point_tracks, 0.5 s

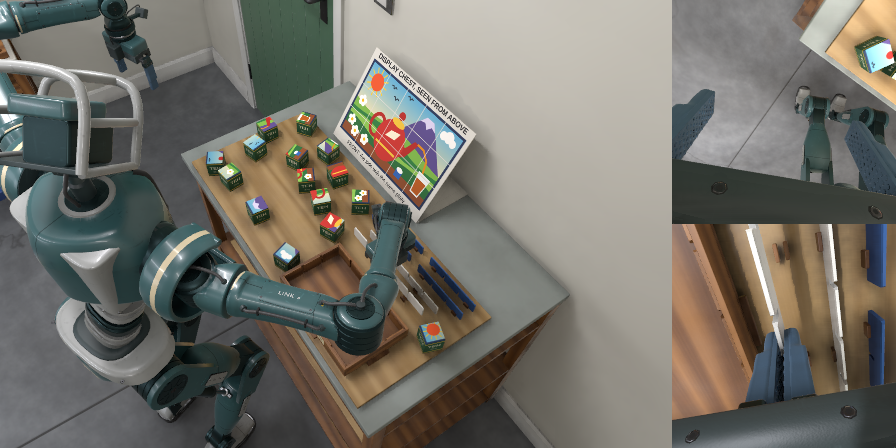R 125 108 1313, 0 59 81, 84 -45 32, 3. L -518 -388 1405, 0 59 81, 81 47 -35, 110. Base. Camera 2011, 0 -59 -81
0: (390.3, 239.5, 1.216)
1: (382.5, 269.4, 1.309)
2: (390.2, 264.9, 1.317)
10: (122.1, 34.4, 1.308)
11: (154.1, 84.0, 1.382)
12: (120.1, 65.2, 1.427)
base: (0.000, 0.000, 0.000)

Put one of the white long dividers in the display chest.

0: (343.6, 263.7, 1.164)
1: (338.6, 292.0, 1.259)
2: (345.7, 287.9, 1.266)
10: (122.0, 34.4, 1.308)
11: (154.0, 84.0, 1.382)
12: (120.0, 65.2, 1.427)
